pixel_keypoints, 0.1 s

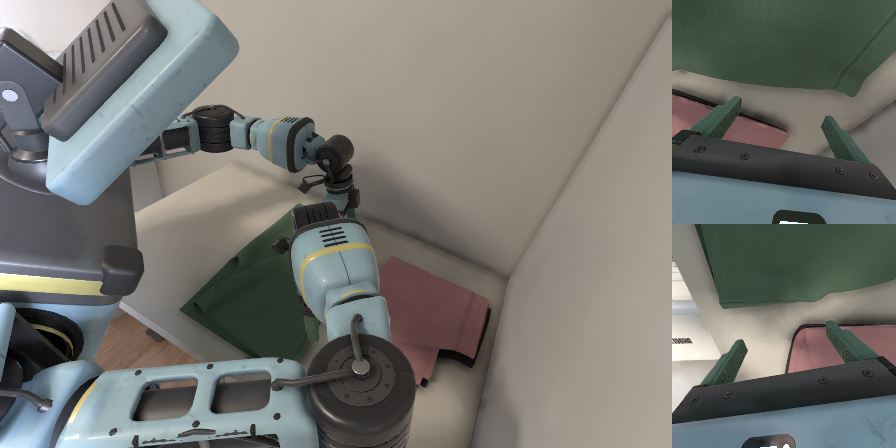R -25 171 710, 4 82 58, 28 -56 78, 108. L 23 16 921, 12 83 54, 30 -55 78, 110. Base. Camera 1509, 13 -78 -61

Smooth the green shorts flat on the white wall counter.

R480557504471663505492591504 L501443507514487502499525509 B500500500
